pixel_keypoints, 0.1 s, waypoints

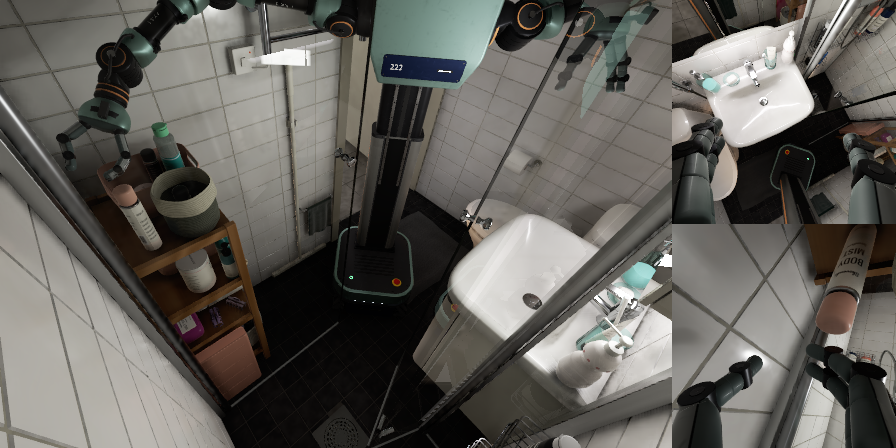R -507 -115 657, -16 98 -15, 85 21 48, 47, tips 0 -32 145, 12 32 147, -12 31 147. L 556 -306 695, -2 93 37, -98 6 -21, 126, tips 0 75 145, 12 -74 147, -12 -74 147. Camera 1637, 5 -69 -73

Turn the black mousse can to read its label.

R289347480247417467289434461t500500500i500501500m500500500 L769196500723289500777292500
